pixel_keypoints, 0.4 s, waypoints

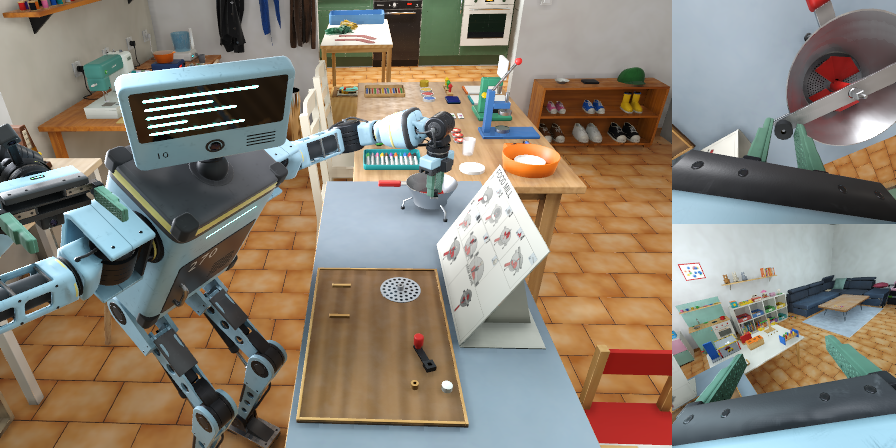R -343 3 658, 75 45 -47, -64 33 -70, 110. L 305 -104 1531, 3 86 51, 72 -37 58, 30. Base. Camera 823, -3 -86 -51

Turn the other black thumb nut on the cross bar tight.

L600395500601446498593452501 B500500500
